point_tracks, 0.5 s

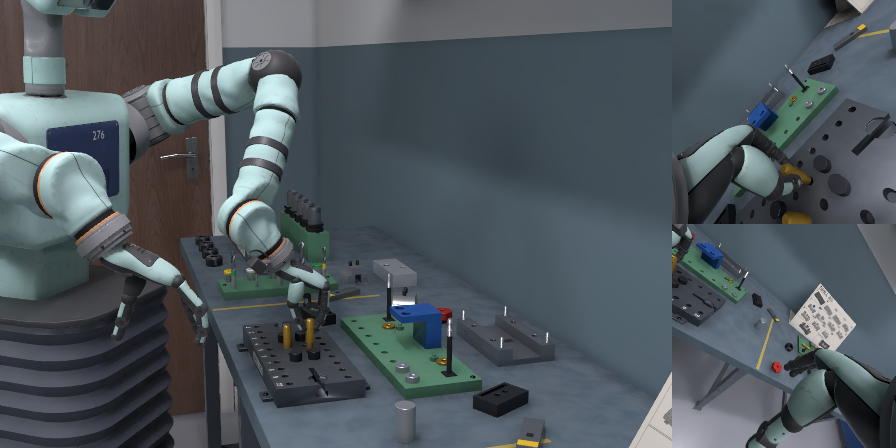R -206 128 949, 1 98 20, 100 1 -9, 81, tips 13 -10 103, 18 89 104, 3 90 105. L -41 164 1317, 1 98 20, -96 6 -26, 3, tips 13 -27 104, 13 -49 105, 5 -37 54. Base. Camera 500, -1 -98 -20
0: (153.1, 232.3, 0.925)
1: (116.7, 331.7, 0.953)
2: (200.7, 333.5, 0.945)
3: (0.013, -0.010, 0.103)
4: (0.018, 0.089, 0.104)
5: (0.003, 0.090, 0.105)
10: (308.5, 252.3, 1.293)
11: (302.6, 324.8, 1.314)
12: (316.5, 323.5, 1.320)
13: (0.013, -0.027, 0.104)
14: (0.013, -0.049, 0.105)
15: (0.005, -0.037, 0.054)
base: (0.000, 0.000, 0.000)

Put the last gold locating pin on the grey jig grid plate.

0: (153.1, 232.1, 0.925)
1: (116.6, 331.6, 0.953)
2: (200.7, 333.4, 0.945)
10: (308.2, 255.2, 1.294)
11: (303.3, 327.5, 1.316)
12: (315.3, 326.3, 1.321)
13: (0.013, -0.037, 0.101)
14: (0.015, -0.039, 0.102)
